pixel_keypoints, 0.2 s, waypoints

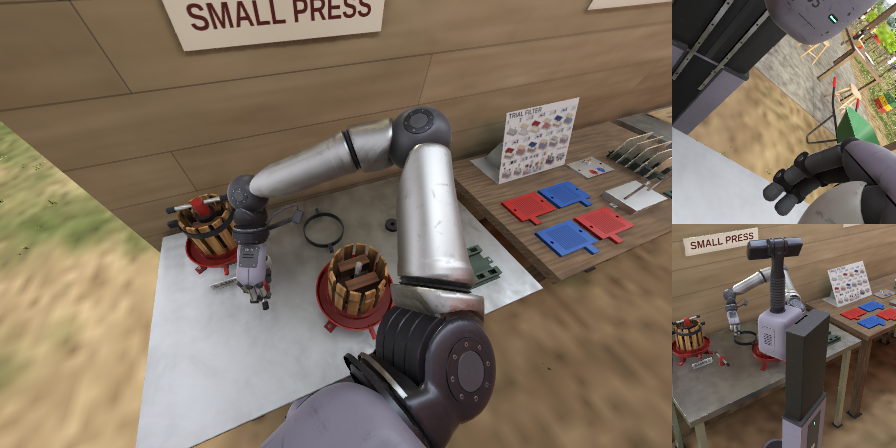R -149 133 477, 0 63 78, -5 78 -63, 19, tips 13 24 104, 20 55 105, 5 55 105, -9 34 55. Base. Head -40 52. Camera 712, 0 -61 -79

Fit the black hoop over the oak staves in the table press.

R421541543441569540433597537t500500500i500501500m500501500r500500500 B500500500
